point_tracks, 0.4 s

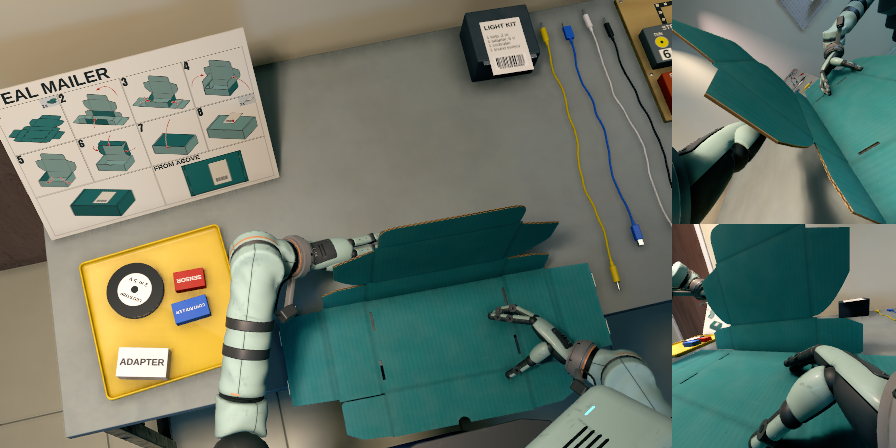R 279 202 1343, -83 31 47, -21 -95 24, 81, tips 10 -11 103, 18 89 104, 4 91 105. L 17 65 1308, 23 24 94, -89 45 10, 22, tips 44 -88 62, 22 -118 84, 4 -126 89. Base. Camera 2143, 0 -35 -94
0: (570.3, 325.6, 1.287)
1: (509.3, 373.0, 1.331)
2: (493.4, 314.1, 1.355)
3: (0.010, -0.011, 0.103)
4: (0.018, 0.089, 0.104)
5: (0.004, 0.091, 0.105)
10: (327.6, 247.3, 1.195)
11: (334.1, 268.4, 1.310)
12: (356.6, 257.1, 1.306)
13: (0.044, -0.088, 0.062)
14: (0.022, -0.118, 0.084)
15: (0.004, -0.126, 0.089)
base: (0.000, 0.000, 0.000)

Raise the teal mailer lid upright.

0: (567.4, 327.1, 1.297)
1: (507.4, 373.5, 1.340)
2: (492.1, 319.5, 1.366)
3: (0.006, -0.006, 0.104)
5: (-0.007, 0.070, 0.106)
10: (338.2, 285.7, 1.193)
11: (340.8, 305.2, 1.308)
12: (364.2, 293.9, 1.305)
13: (0.049, -0.087, 0.062)
14: (0.022, -0.121, 0.081)
15: (0.004, -0.129, 0.086)
